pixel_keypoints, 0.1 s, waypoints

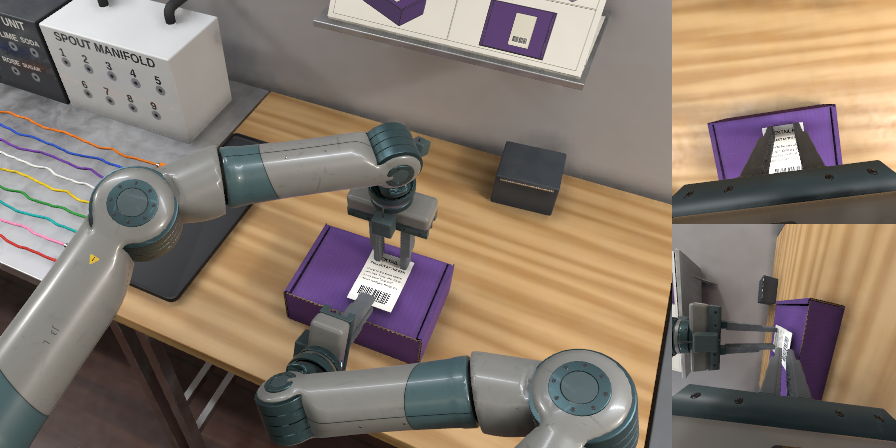R 44 128 998, 39 -38 84, -13 88 46, 9. L 95 55 1074, 8 57 82, 91 30 -29, 36. Base. Camera 1785, -2 -67 -74

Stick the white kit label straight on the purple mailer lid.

R521707451552626455549654458 L547507479562575481532560481 B500500500
